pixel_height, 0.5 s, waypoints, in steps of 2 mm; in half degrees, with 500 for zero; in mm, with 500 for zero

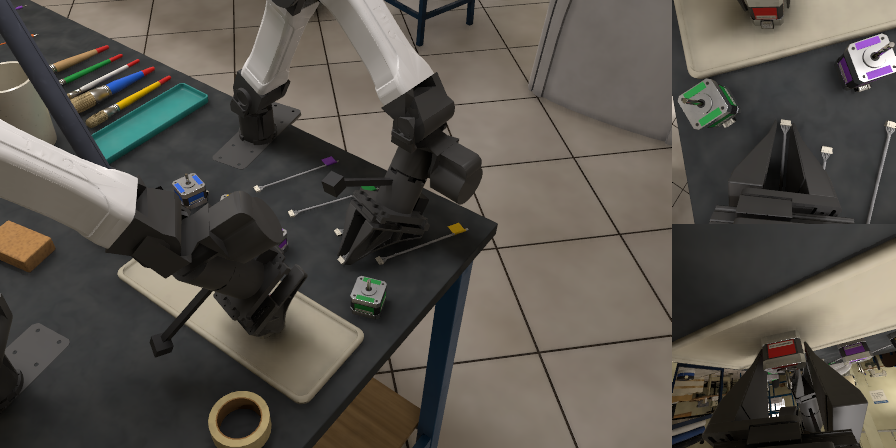R -108 699 534, 46 79 40, -62 -3 78, 50. L 3 705 650, -38 86 -34, -47 14 87, 19. Camera 1581, -1 70 71, 100 2 0

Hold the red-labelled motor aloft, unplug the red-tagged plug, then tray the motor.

R264314441500500500517 L347254438498500499511
